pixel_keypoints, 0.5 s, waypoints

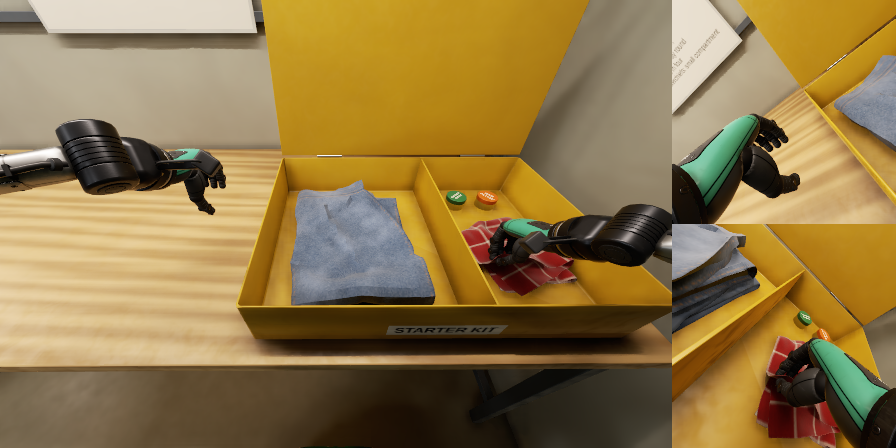R 349 76 521, 0 70 72, -9 -71 69, 0, tips 16 44 122, 21 57 125, 4 58 124, -13 54 122, -27 56 109. L -243 -57 489, 0 53 85, 0 85 -53, 50, tips 15 -14 124, 21 -79 125, 4 -79 125, -12 -79 121, -28 -82 110. Base. Head 0 35. Camera 1281, 0 -73 -69

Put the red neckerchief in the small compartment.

R706506460674573461667558471t501508497i499491497m500498499r500501500l500500500 L346385501374479497383434504t500500500i500499500r500500500l500500500 B500500500 E502496
